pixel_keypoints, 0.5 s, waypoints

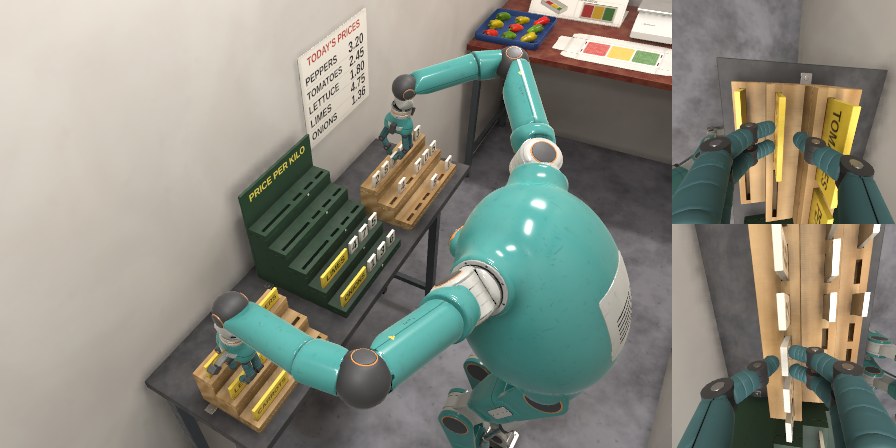R 178 -220 1720, -5 67 74, 84 43 -32, 10, tips 0 -14 145, 12 13 147, -12 13 147. L -212 319 1231, -6 66 74, -84 -44 32, 19, tips 0 19 145, 12 -17 147, -12 -17 146. Base. Camera 1191, -7 -73 -68

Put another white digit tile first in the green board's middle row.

R562350505553394503559399505t500509497i500493497m500492498 L399673500395705501411722499t500500500i500500500m500500500
